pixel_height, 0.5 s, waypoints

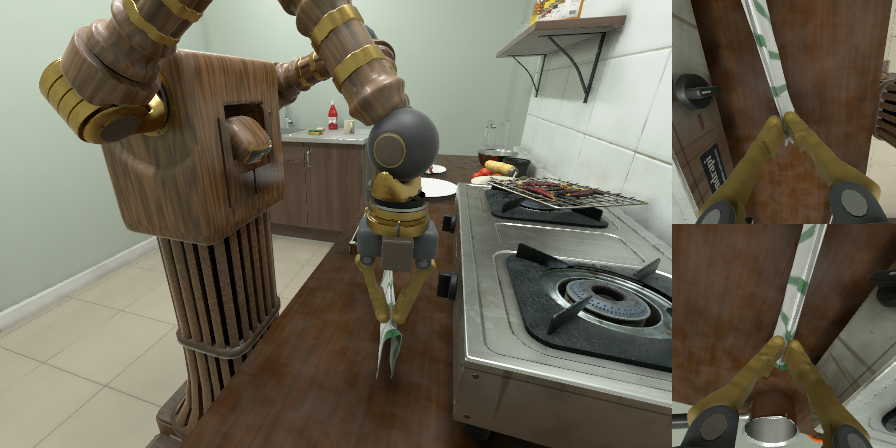R 68 263 332, 0 100 0, 99 0 -15, 2. L 92 262 491, -3 98 -17, -99 0 16, 2. Camera 369, -1 39 92, 100 1 0

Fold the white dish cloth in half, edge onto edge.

R390309106499501500498 L389250107501500500498
